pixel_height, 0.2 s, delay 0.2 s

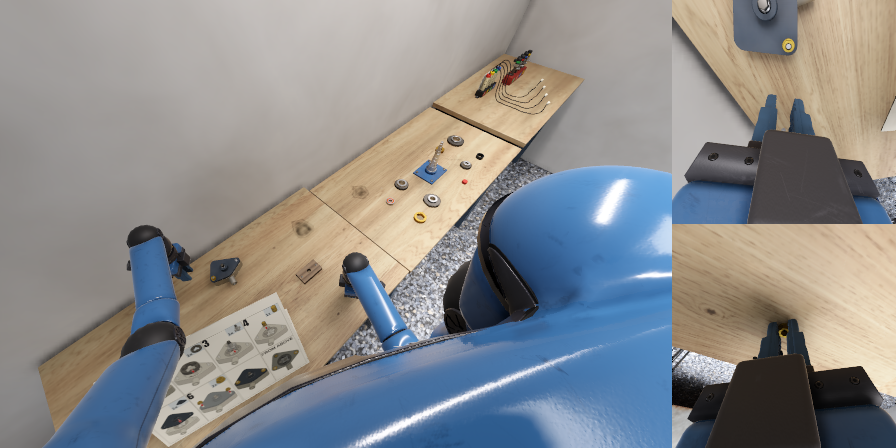R 58 895 326, 0 100 0, 14 0 99, 12. L -502 793 352, 0 100 0, 19 0 -98, 20. Base. Head -28 55. Camera 910, 0 82 57, 100 0 0

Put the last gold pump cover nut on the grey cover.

R350289025500500500488 B500500500 E501500
